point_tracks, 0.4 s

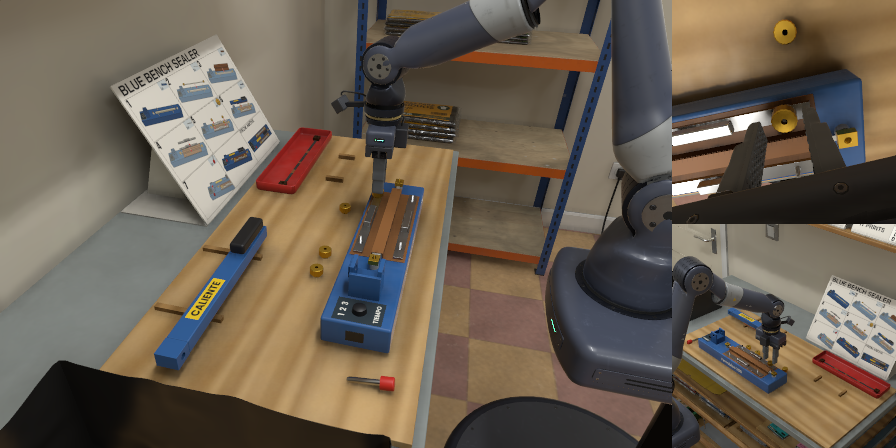R 81 -80 954, -1 84 54, 17 -53 83, 34. Base. Camera 1408, 2 -84 -54
0: (382.1, 119.7, 0.889)
1: (376.5, 187.1, 0.931)
2: (379.4, 174.0, 0.976)
base: (0.000, 0.000, 0.000)

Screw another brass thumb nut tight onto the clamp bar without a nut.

0: (373.0, 110.5, 0.888)
1: (378.5, 177.3, 0.935)
2: (361.0, 166.3, 0.972)
